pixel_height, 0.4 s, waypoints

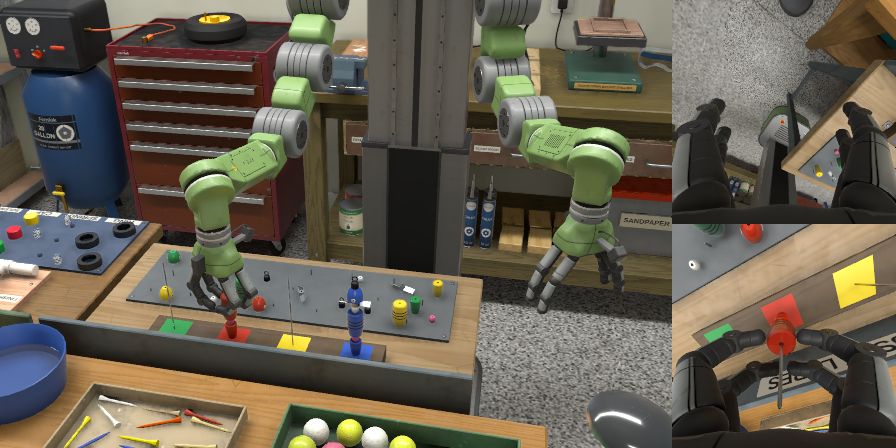R -226 772 1043, 0 100 0, 81 0 -59, 30, tips 19 -25 131, 18 20 131, -18 10 127, -18 -10 127. L 393 709 986, 1 100 0, -95 1 -31, 126, tips 18 74 147, 18 -74 147, -18 -74 147, -18 74 147. Base. Camera 871, -1 50 87, 100 2 0

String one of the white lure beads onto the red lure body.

R229285137500500500508t499499500i500506499m500515503r500485503 L574291162 B500500500
